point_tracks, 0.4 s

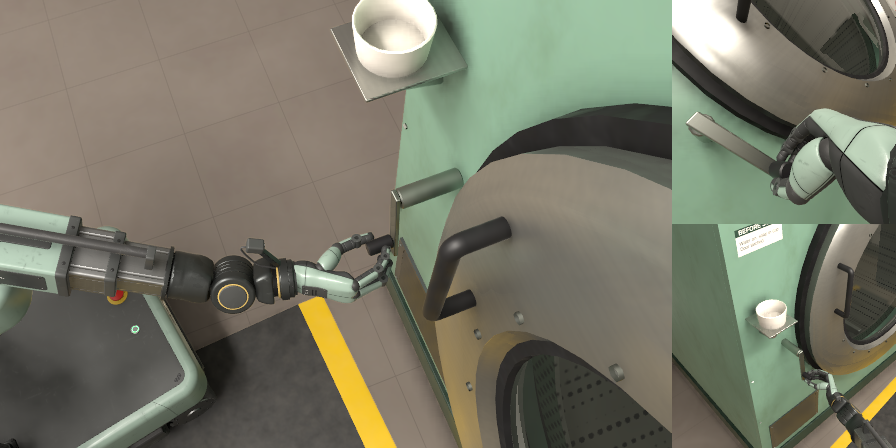R 62 36 1077, 71 -59 37, 70 63 -34, 20, tips 15 30 124, 21 65 124, 3 65 124, -12 61 122. Camera 1733, -3 -43 -90
0: (319.8, 292.8, 1.032)
1: (365.1, 237.3, 1.084)
2: (383.3, 253.4, 1.070)
3: (0.015, 0.030, 0.124)
4: (0.021, 0.065, 0.124)
5: (0.003, 0.065, 0.124)
6: (-0.012, 0.061, 0.122)

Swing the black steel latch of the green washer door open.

0: (317.4, 282.1, 1.047)
1: (364.8, 227.8, 1.090)
2: (376.0, 238.5, 1.085)
3: (0.017, 0.039, 0.121)
4: (0.021, 0.059, 0.123)
5: (0.004, 0.062, 0.123)
